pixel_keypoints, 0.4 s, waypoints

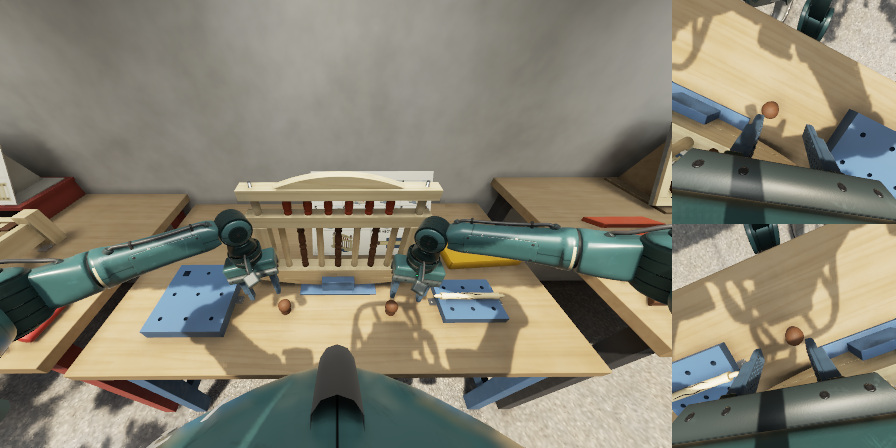R 184 186 589, -8 79 61, -99 -14 5, 58. L -183 173 576, 12 80 59, -97 22 -10, 55. Base. Head 0 42. Camera 639, 0 -75 -67

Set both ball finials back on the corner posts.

R565575561570614568543614560 L438576587433613597459612584
